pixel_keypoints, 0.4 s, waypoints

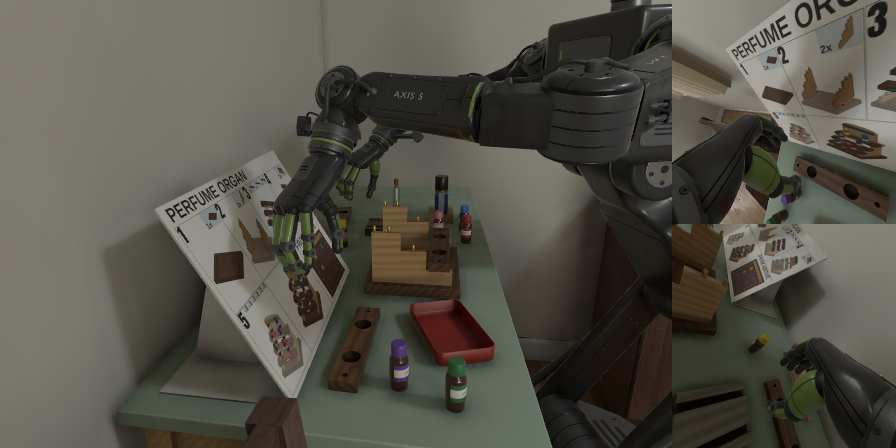R 61 -79 1180, -14 95 29, -77 9 -64, 56, tips 15 11 125, 21 82 126, 4 82 125, -12 83 122, -28 85 109. L -28 43 632, 26 93 26, 80 -36 48, 56, tips 15 -12 125, 21 -82 125, 4 -83 125, -12 -83 122, -27 -81 111. Base. Camera 1185, -4 -95 -31

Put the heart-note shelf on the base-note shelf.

R512396550525460537497462564t500500500i500500500m500500500r500500500l500500500 L455422500502528502456561498t500500500i500500500m500501500r500500500l499496499 B500500500
